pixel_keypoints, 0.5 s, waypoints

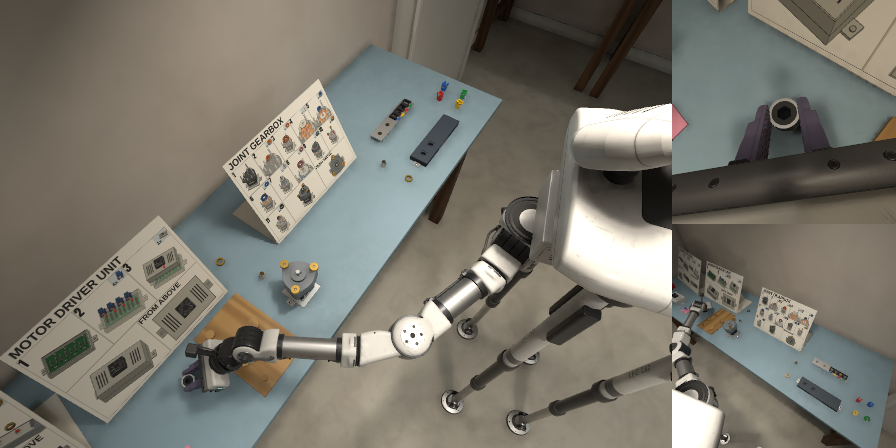R -362 384 1038, -74 52 43, -27 -82 51, 28. Base. Camera 1968, -1 -53 -85

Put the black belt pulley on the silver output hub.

R403663480372705482370681479
